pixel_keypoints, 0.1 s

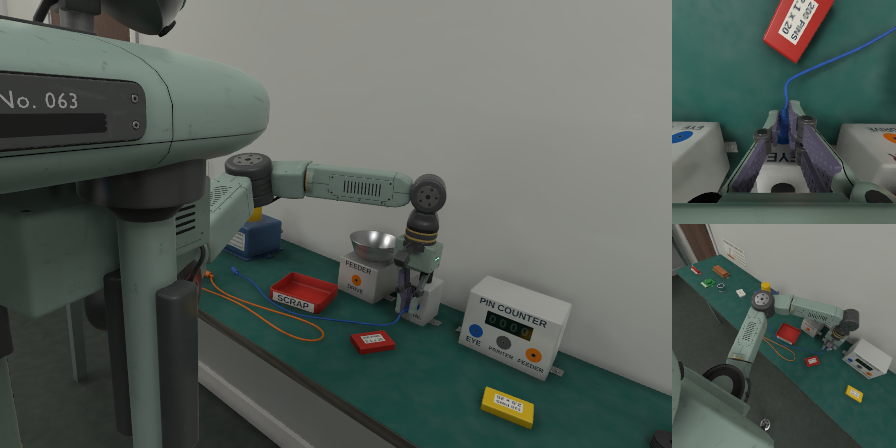R 154 172 876, -11 94 31, -79 -27 55, 10. Base. Camera 472, 11 -95 -31

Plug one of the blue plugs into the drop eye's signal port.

R581540507577618512568613506 B500500500
